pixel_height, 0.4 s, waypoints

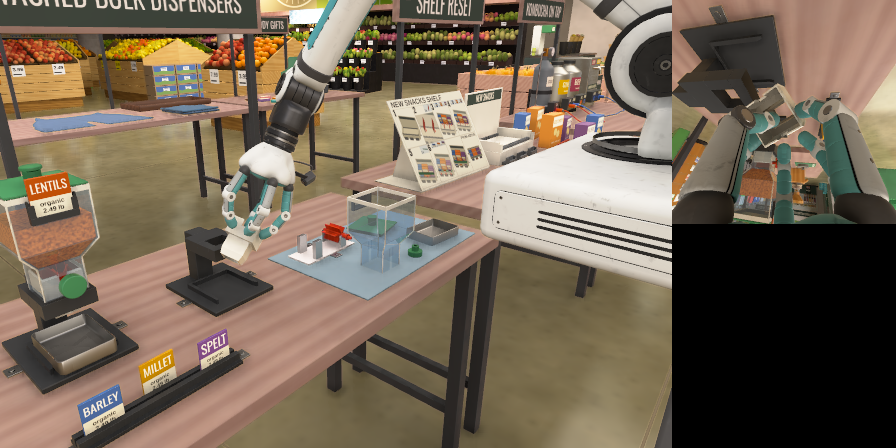R -167 310 821, -40 88 -23, -14 -31 -94, 35, tips 0 -22 147, 33 -12 148, 16 21 147, -16 22 147, -33 -12 148. Base. Camera 480, 0 36 93, 100 1 0

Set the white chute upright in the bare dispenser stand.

R240209193524476500501t500500500i485501495m500500500r500499500l515501495
